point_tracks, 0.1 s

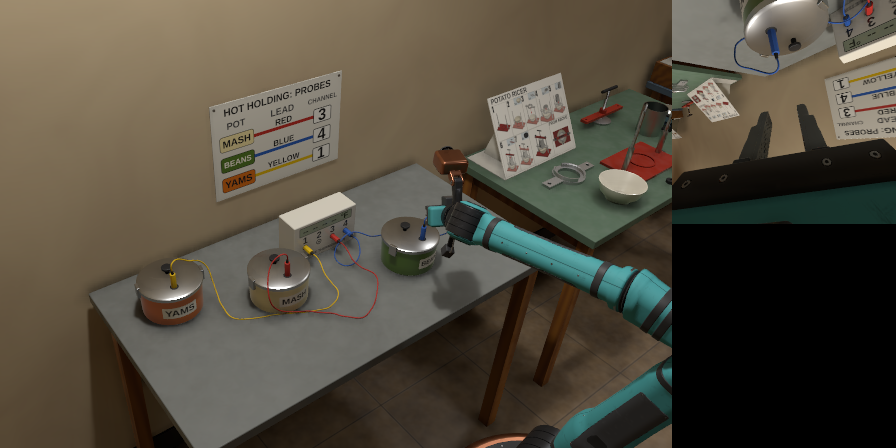R 261 -37 1709, -16 -16 98, -99 6 -15, 33. Base. Camera 1234, 4 -80 -59
0: (452.4, 215.5, 1.592)
1: (447.0, 208.1, 1.713)
2: (426.9, 209.3, 1.705)
base: (0.000, 0.000, 0.000)

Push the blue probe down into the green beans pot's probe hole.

0: (453.7, 212.5, 1.582)
1: (448.1, 205.2, 1.703)
2: (428.0, 206.4, 1.695)
